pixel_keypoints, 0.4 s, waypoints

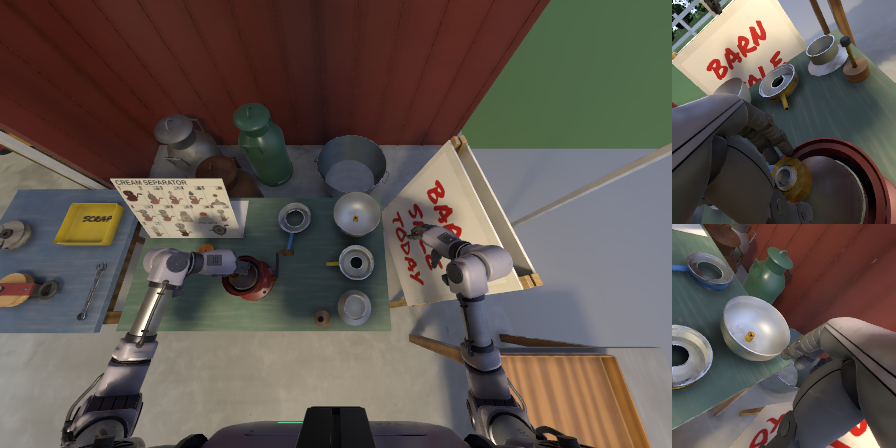R 280 83 721, 0 36 93, -50 -81 31, 96, tips 15 -12 123, 26 105 124, 5 106 125, -16 106 122, -40 102 103. L -347 166 771, 0 36 93, -98 16 -6, 48, tips 16 -15 124, 23 -78 125, 5 -78 125, -11 -40 64, -27 -37 58. Base. Head 0 69. Camera 987, 0 -36 -93

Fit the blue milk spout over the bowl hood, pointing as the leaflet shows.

R600520498t500500500i500500500m500500500r500500500 L381559489390572491407568490t499500500i500501500m500500500r500500502l500500500 B500500500 E499500
